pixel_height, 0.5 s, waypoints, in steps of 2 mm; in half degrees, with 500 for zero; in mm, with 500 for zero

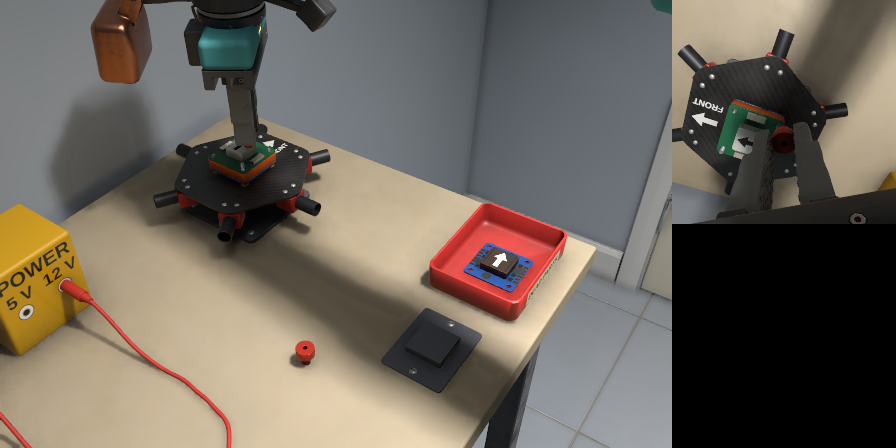R -103 397 638, 1 100 0, -4 0 -100, 16. Camera 1329, -2 64 77, 100 2 0

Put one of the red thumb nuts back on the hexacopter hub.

R238140454501497501496
